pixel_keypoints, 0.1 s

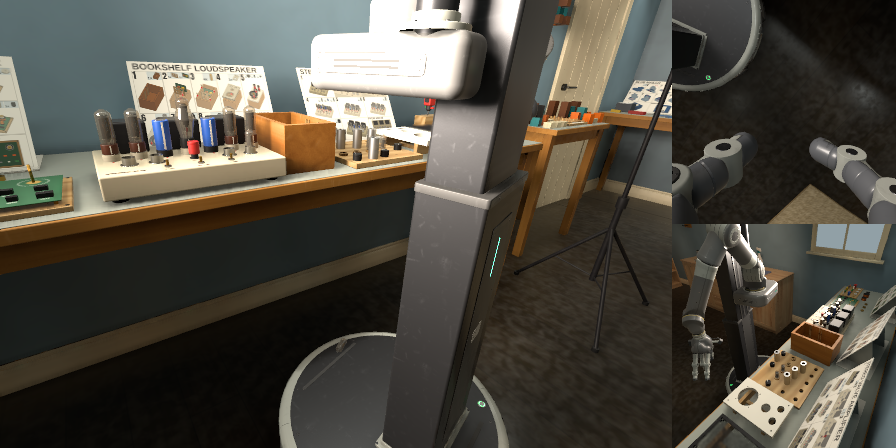R 479 -182 991, -3 91 40, 33 -37 87, 44, tips 0 -35 176, 30 125 157, 0 33 178, -30 122 160. Base. Camera 1086, 4 -91 -41

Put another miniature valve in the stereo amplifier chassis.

R675352510666420506664412513t500500500i500500500m500500500r500504497 B500500500
